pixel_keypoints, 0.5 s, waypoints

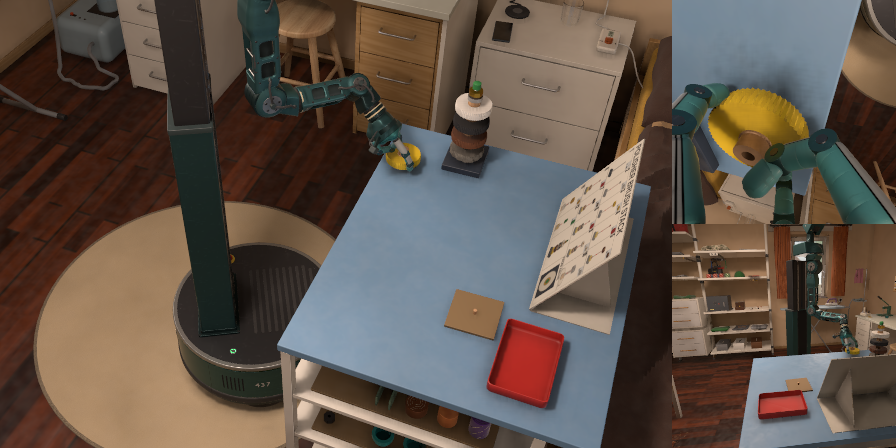R 163 -190 2345, 28 64 71, -63 -43 64, 80, tips 0 -64 154, -19 -11 99, -51 30 155. Base. Camera 1545, 1 -71 -70

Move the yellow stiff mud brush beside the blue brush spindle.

R546356501566409503546393499t500508501i501500500m512493500 B501500501
